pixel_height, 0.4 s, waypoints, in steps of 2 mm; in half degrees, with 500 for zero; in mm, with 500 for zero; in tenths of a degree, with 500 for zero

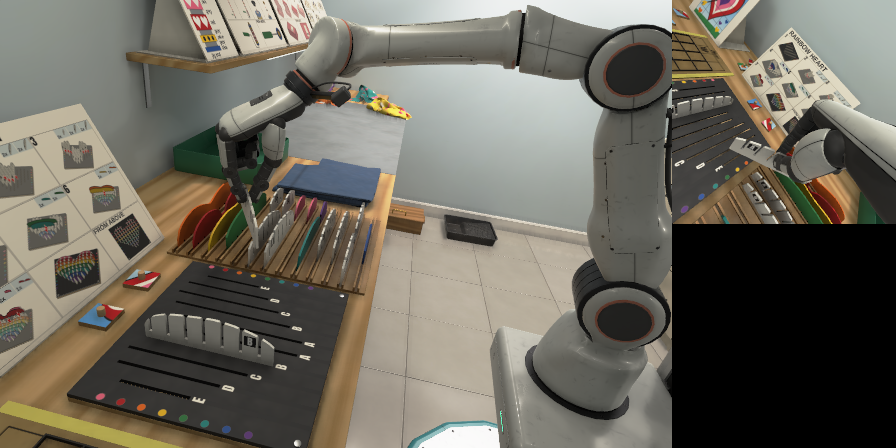R -123 313 687, -3 100 1, -97 -3 -25, 0, tips 21 57 176, 23 77 178, 9 64 89, -15 60 79, -31 60 72. Base. Camera 1302, 5 46 89, 99 -12 0

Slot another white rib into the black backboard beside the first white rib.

R245208494497466501500t501514495i502486495m500500500r500500500l501500500 B500500500
